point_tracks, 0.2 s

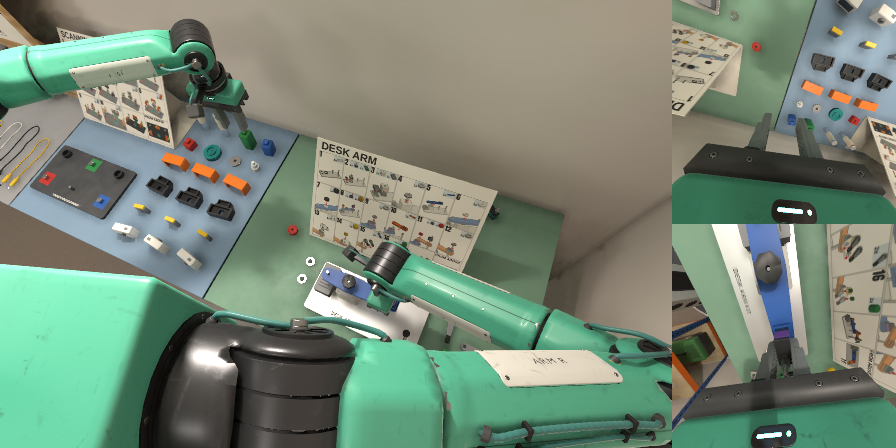R 117 163 840, 11 42 90, 45 -83 33, 19. L -235 -231 856, 11 42 90, -95 -23 22, 37. Base. Camera 968, -11 -42 -90
0: (387.4, 280.3, 0.732)
1: (383.2, 303.0, 0.834)
2: (390.1, 287.5, 0.846)
10: (211.9, 83.5, 0.748)
11: (222.4, 121.0, 0.863)
12: (244.1, 125.1, 0.850)
base: (0.000, 0.000, 0.000)

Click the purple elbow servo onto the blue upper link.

0: (387.3, 280.9, 0.736)
1: (384.9, 299.6, 0.840)
2: (388.4, 291.7, 0.847)
10: (211.9, 83.5, 0.748)
11: (222.3, 121.0, 0.863)
12: (244.0, 125.1, 0.850)
